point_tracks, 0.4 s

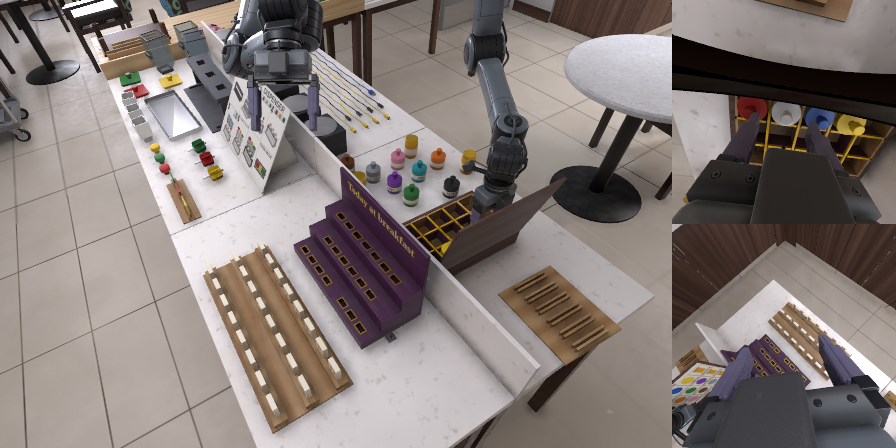R -93 -180 739, -1 99 12, -99 -2 10, 94. L 400 -9 1090, 6 68 73, -88 38 -28, 66. Base. Camera 922, -6 -68 -73
0: (282.6, 53.9, 0.724)
1: (314.6, 123.1, 0.733)
2: (252.6, 123.5, 0.745)
10: (495.6, 185.9, 1.003)
11: (472.6, 225.6, 1.079)
12: (497.9, 213.4, 1.102)
base: (0.000, 0.000, 0.000)

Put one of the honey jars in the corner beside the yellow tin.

0: (282.5, 53.9, 0.724)
1: (314.5, 123.1, 0.733)
2: (252.5, 123.5, 0.745)
10: (491.4, 160.0, 1.049)
11: (467.9, 198.0, 1.130)
12: (496.0, 190.5, 1.143)
